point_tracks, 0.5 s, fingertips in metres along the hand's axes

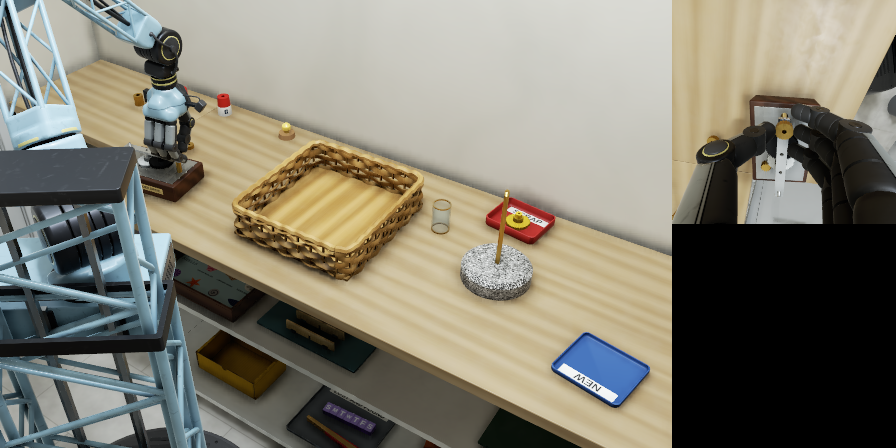R -395 -185 1867, 2 79 61, -43 56 -71, 23, tips 0 -23 176, 30 17 176, 0 23 178, -30 16 176. Base. Camera 1887, -2 -80 -60
0: (167.8, 105.0, 1.795)
1: (180.4, 144.0, 1.883)
2: (170.3, 152.5, 1.852)
3 thumb: (0.000, -0.023, 0.176)
4 index: (0.030, 0.017, 0.176)
5 middle: (0.000, 0.023, 0.178)
6 ring: (-0.030, 0.016, 0.176)
base: (0.000, 0.000, 0.000)

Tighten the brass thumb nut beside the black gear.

0: (167.7, 104.8, 1.795)
1: (179.8, 143.1, 1.887)
2: (170.7, 153.5, 1.848)
3 thumb: (0.000, -0.028, 0.176)
4 index: (0.030, 0.024, 0.177)
5 middle: (0.000, 0.025, 0.178)
6 ring: (-0.030, 0.024, 0.177)
